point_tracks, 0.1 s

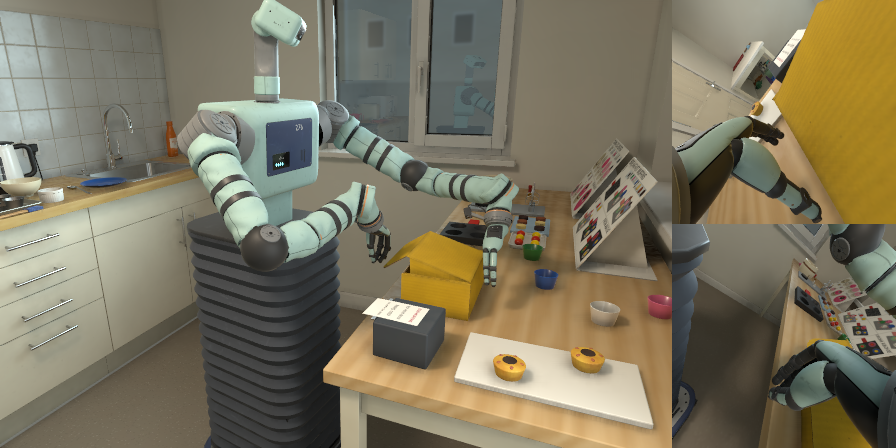R 104 88 1207, -7 94 34, 71 -19 68, 3, tips 12 32 104, 18 47 105, 3 47 105. L 368 118 1102, 10 96 25, 38 -27 88, 81, tips 13 11 103, 18 -89 104, 3 -90 105. Base. Camera 515, -2 -96 -29
0: (379.8, 213.2, 1.167)
1: (372.1, 257.9, 1.200)
2: (377.8, 255.9, 1.215)
3: (0.012, 0.032, 0.104)
4: (0.018, 0.047, 0.105)
5: (0.003, 0.047, 0.105)
10: (489.5, 223.9, 1.071)
11: (491.9, 265.1, 1.146)
12: (488.3, 280.6, 1.057)
13: (0.013, 0.011, 0.103)
14: (0.018, -0.089, 0.104)
15: (0.003, -0.090, 0.105)
base: (0.000, 0.000, 0.000)

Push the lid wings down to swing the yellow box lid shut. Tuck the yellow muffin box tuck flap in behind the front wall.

0: (379.2, 213.3, 1.168)
1: (372.7, 258.3, 1.198)
2: (378.2, 256.2, 1.214)
4: (0.018, 0.048, 0.105)
10: (487.0, 224.0, 1.074)
11: (489.3, 265.1, 1.149)
12: (485.9, 280.5, 1.060)
14: (0.018, -0.090, 0.103)
15: (0.003, -0.089, 0.105)
